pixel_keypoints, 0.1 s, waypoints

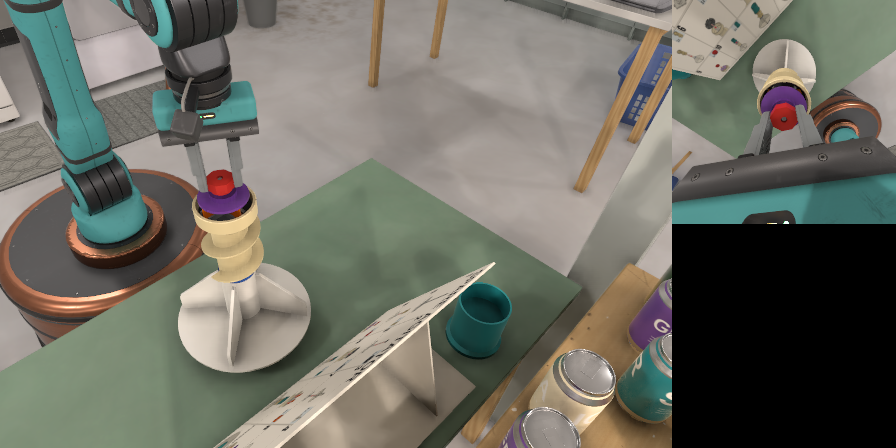R -151 -60 621, -1 72 70, -97 17 -20, 33. Base. Camera 724, 2 -72 -69

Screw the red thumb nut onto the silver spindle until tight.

R368306502402433490367428513 B499500500
